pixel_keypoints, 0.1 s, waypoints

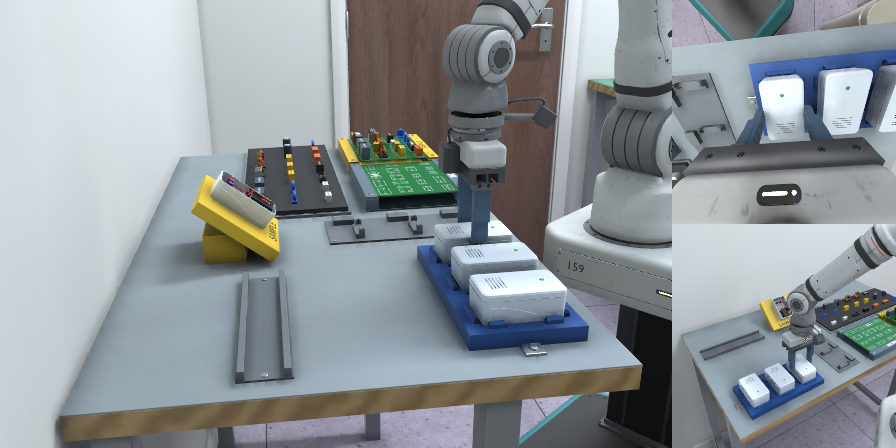R 184 1 905, 3 94 34, 9 34 -94, 55. Camera 1200, -3 -94 -34

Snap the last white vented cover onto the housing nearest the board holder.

R637369500625484507644517492
